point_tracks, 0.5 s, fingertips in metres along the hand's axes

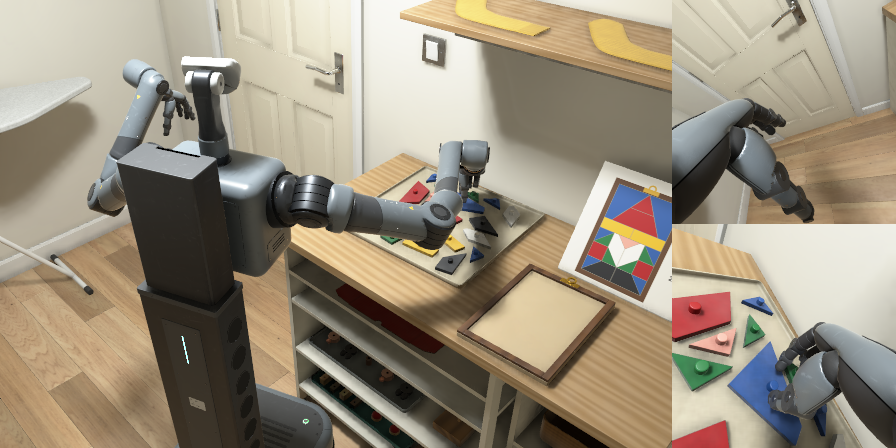R 388 -91 1981, 3 83 56, 18 -56 81, 15, tips 17 25 123, 25 68 125, 6 44 75, -13 40 67. L -483 -307 2009, 3 82 57, -42 53 -74, 96, tips 17 13 122, 29 -106 123, 6 -107 125, -18 -107 121. Base. Camera 1105, -3 -82 -57
0: (466.8, 157.8, 1.913)
1: (463.4, 195.9, 1.967)
2: (463.7, 189.9, 1.995)
3 thumb: (0.017, 0.025, 0.123)
4 index: (0.025, 0.068, 0.125)
5 middle: (0.006, 0.044, 0.075)
6 ring: (-0.013, 0.040, 0.067)
10: (170.4, 85.6, 1.941)
11: (165.6, 130.5, 1.966)
12: (188.1, 114.8, 2.052)
13 thumb: (0.017, 0.013, 0.122)
14 index: (0.029, -0.106, 0.123)
15 middle: (0.006, -0.107, 0.125)
16 ring: (-0.018, -0.107, 0.121)
base: (0.000, 0.000, 0.000)

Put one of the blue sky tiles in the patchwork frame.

0: (466.6, 160.8, 1.919)
1: (463.2, 198.7, 1.973)
2: (463.5, 192.7, 2.001)
3 thumb: (0.017, 0.025, 0.124)
4 index: (0.026, 0.068, 0.125)
5 middle: (0.006, 0.044, 0.074)
6 ring: (-0.013, 0.040, 0.066)
10: (170.4, 85.6, 1.940)
11: (165.5, 130.5, 1.966)
12: (188.1, 114.8, 2.052)
